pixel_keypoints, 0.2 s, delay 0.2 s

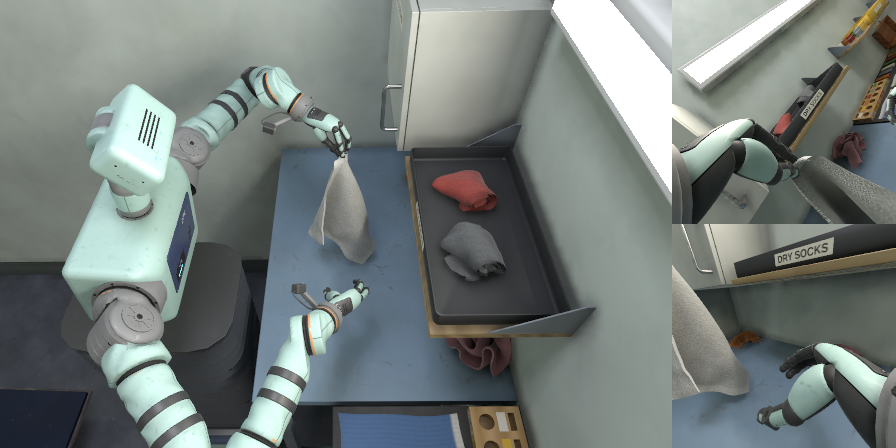R 14 144 1015, -15 -18 97, 97 -20 11, 53, tips 13 7 105, 18 72 105, 4 72 105. L 11 -163 1018, 43 71 55, -78 -1 62, 0, tips 12 -31 105, 18 -44 106, 3 -42 106. Base. Camera 1072, -2 -63 -77

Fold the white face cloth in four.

R514628497487598494522589495t500500500i500500500m500500500 L477307467498378468505377468t506461476i497526485m501513492 B500500500
